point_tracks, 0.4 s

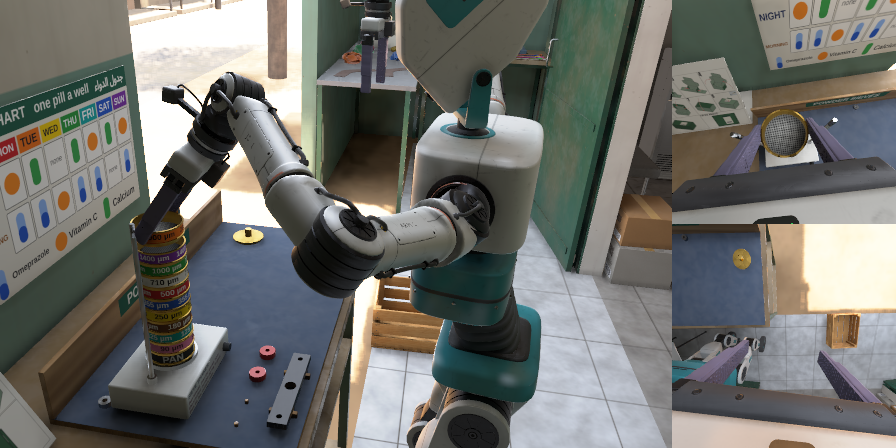R 99 -374 1533, -3 90 43, 33 -40 86, 128. L -291 -3 932, -59 68 44, 18 -42 89, 82. Base. Camera 1596, 3 -90 -43
0: (375.2, 34.7, 1.481)
1: (364.3, 87.3, 1.469)
2: (379.9, 76.9, 1.596)
10: (190.2, 167.6, 0.880)
11: (168.0, 208.7, 0.978)
12: (139.2, 235.0, 0.887)
base: (0.000, 0.000, 0.000)

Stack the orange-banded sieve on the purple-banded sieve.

10: (190.8, 177.0, 0.887)
11: (167.4, 218.2, 0.980)
12: (141.7, 242.4, 0.898)
